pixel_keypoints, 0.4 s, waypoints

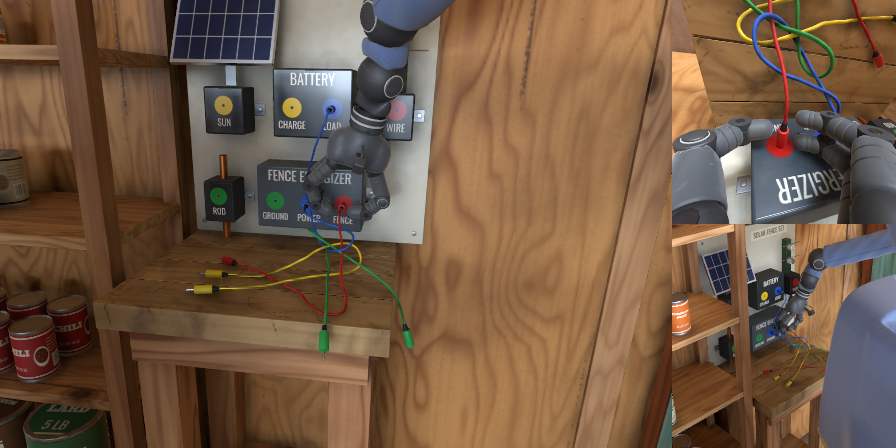R 7 -22 873, -24 80 55, -96 -27 -3, 25, tips 0 -24 159, 15 23 160, -15 24 160. Camera 1093, 2 -96 -29

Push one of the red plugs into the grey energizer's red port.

R528364439519458444498449444t500500500i500500500m500501500
